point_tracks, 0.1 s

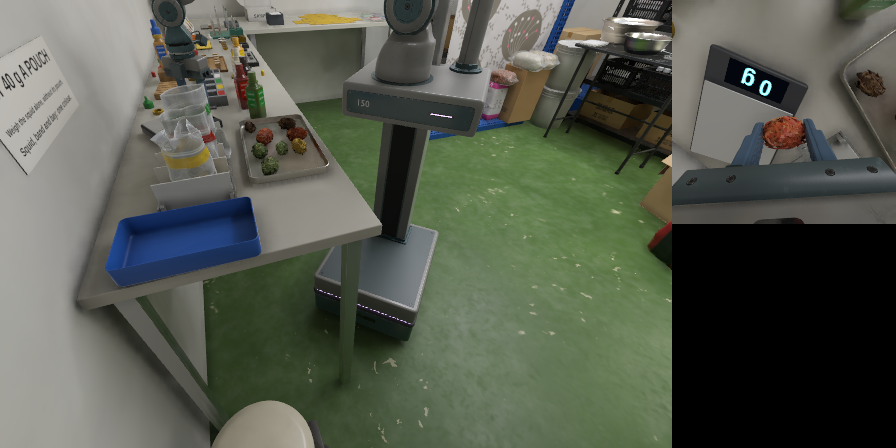R -407 -356 893, 0 75 66, 97 16 -18, 47. Base. Camera 1236, 0 -75 -66
0: (182.3, 55.8, 0.814)
1: (185.7, 100.3, 0.900)
2: (206.1, 102.4, 0.887)
base: (0.000, 0.000, 0.000)

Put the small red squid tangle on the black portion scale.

0: (164.8, 53.4, 0.825)
1: (168.9, 98.1, 0.907)
2: (190.0, 99.1, 0.903)
